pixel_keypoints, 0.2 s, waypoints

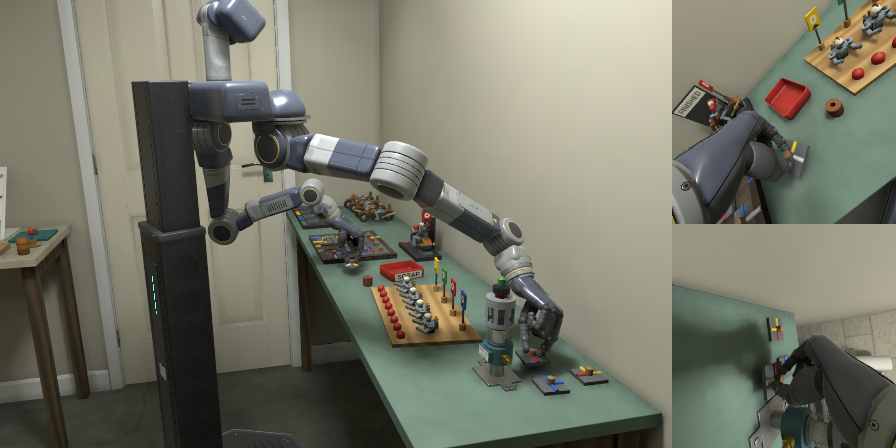R 393 247 1086, -29 95 -12, 76 15 -63, 2, tips 15 34 124, 16 59 125, 6 43 72, -10 40 64, -21 39 58. L 48 105 1651, 2 96 26, -100 3 -2, 2, tips 15 -34 125, 16 -58 126, 7 -44 70, -10 -40 62, -21 -40 56. Base. Camera 566, -2 -97 -25

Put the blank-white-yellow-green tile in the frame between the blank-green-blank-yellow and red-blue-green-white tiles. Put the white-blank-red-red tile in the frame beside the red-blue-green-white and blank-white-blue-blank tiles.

R710592498692677496700680499t501507498i501494498m500500497r500500497l501500497 L514489499512547498516547498t501492498i501508498m500500498r500500498l500500499 B500500500
